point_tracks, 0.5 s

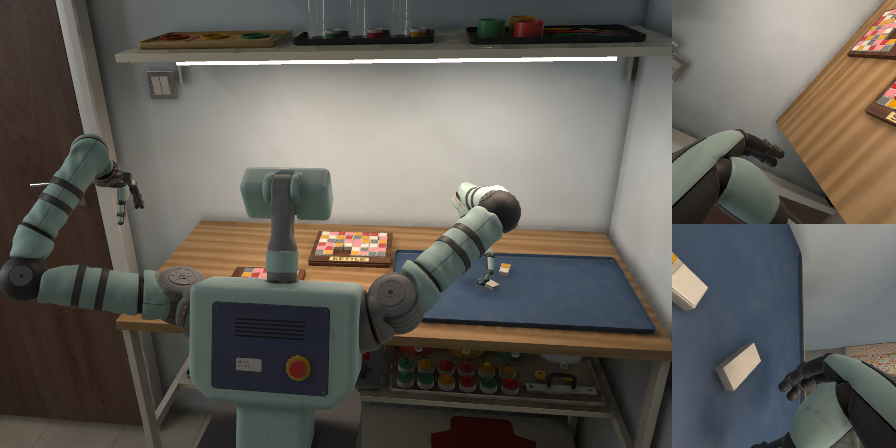R 347 132 1516, -36 92 13, 55 33 -77, 56, tips 13 5 104, 18 73 105, 3 73 105. L -493 -27 1431, 3 91 41, -15 41 -90, 81, tips 13 10 103, 18 -89 104, 3 -90 105. Base. Camera 1643, -3 -91 -41
0: (490.4, 231.3, 1.501)
1: (460.9, 269.0, 1.546)
2: (482.7, 280.7, 1.487)
3: (0.013, 0.005, 0.104)
4: (0.018, 0.073, 0.105)
5: (0.003, 0.073, 0.105)
10: (120.5, 163.9, 1.382)
11: (119.6, 220.0, 1.386)
12: (138.9, 203.6, 1.476)
13: (0.013, 0.010, 0.103)
14: (0.018, -0.089, 0.104)
15: (0.003, -0.090, 0.105)
base: (0.000, 0.000, 0.000)

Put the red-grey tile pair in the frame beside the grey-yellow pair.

0: (489.8, 230.8, 1.499)
1: (460.3, 268.5, 1.544)
2: (482.2, 280.3, 1.486)
4: (0.018, 0.074, 0.105)
5: (0.003, 0.074, 0.105)
10: (119.3, 164.2, 1.381)
11: (118.5, 220.3, 1.385)
12: (137.8, 203.8, 1.475)
base: (0.027, -0.056, 0.000)
